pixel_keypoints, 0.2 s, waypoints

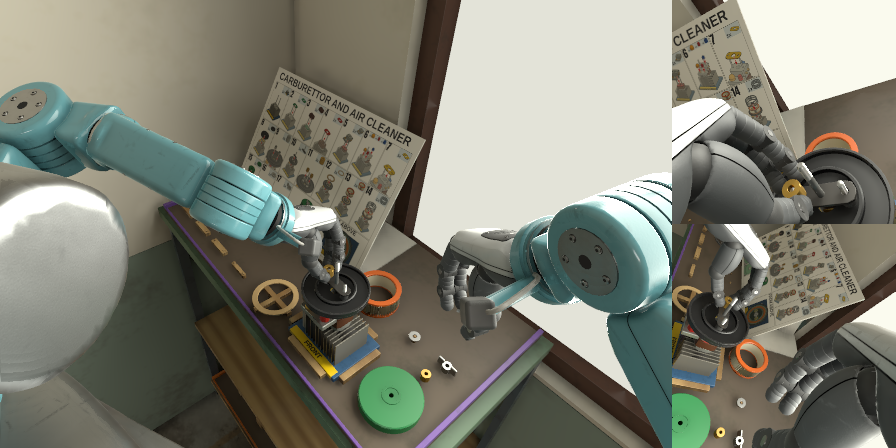R 134 94 448, -4 77 64, -16 -64 75, 23, tips 15 28 124, 23 65 125, 7 65 126. L -13 67 626, 20 79 58, -43 61 -67, 12, tips 17 -35 123, 23 -61 125, 6 -62 124. Base. Camera 620, 4 -77 -64

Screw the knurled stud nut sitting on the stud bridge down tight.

R655502500633659496616606504t500500500i500500500m500500500 L471476482491580497491552505t498504501i501498500m501501501 B500500500
